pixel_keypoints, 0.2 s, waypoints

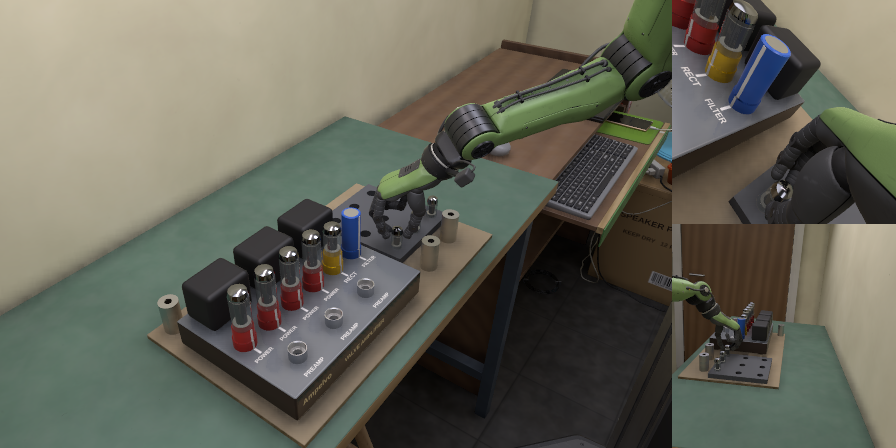R 109 11 1000, 2 82 58, -97 -12 19, 20, tips 15 30 124, 24 65 125, 6 65 125, -10 41 66. Base. Camera 653, -1 -81 -58

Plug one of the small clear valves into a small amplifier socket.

R564421501569511502551508501t500503500i500496500m500495500r500500500
